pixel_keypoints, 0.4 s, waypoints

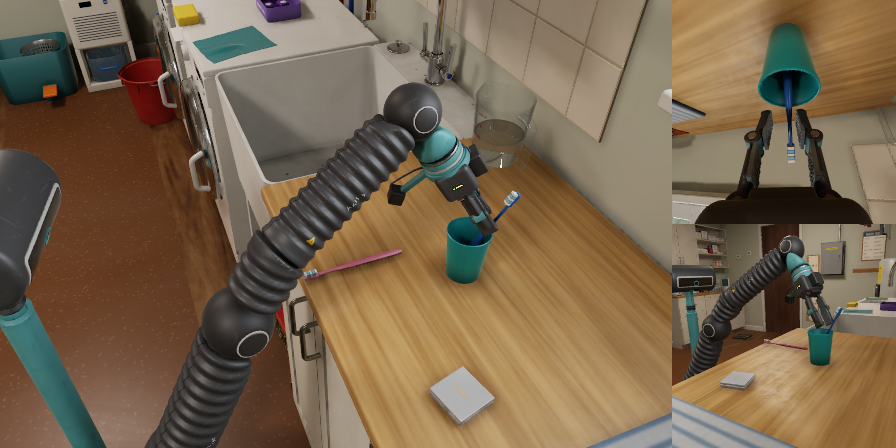R 234 -10 925, 56 61 56, -5 -66 75, 30. Camera 1618, -2 -75 -66

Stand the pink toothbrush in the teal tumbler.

R586394477622488483623453477
